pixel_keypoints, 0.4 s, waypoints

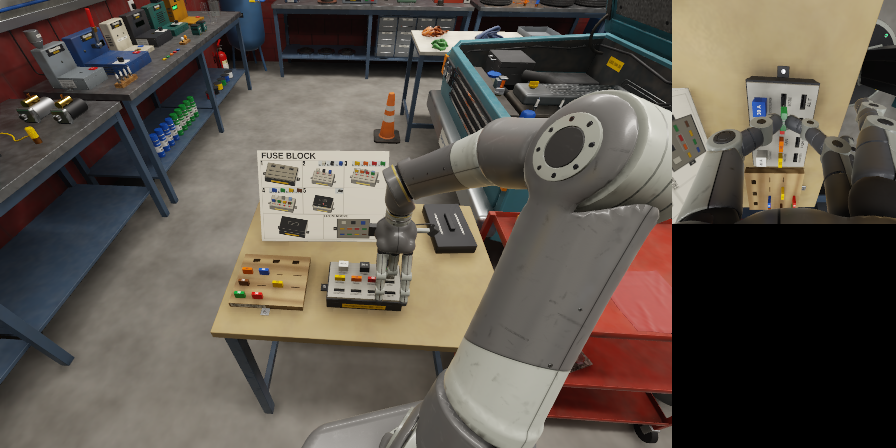R 143 116 846, 0 74 68, -6 67 -74, 2, tips 0 -14 175, 30 100 174, 0 11 177, -30 95 176. Camera 791, 0 -72 -70

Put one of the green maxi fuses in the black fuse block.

R559523514554566509554571516t500520490i500500500m500468482r500500500
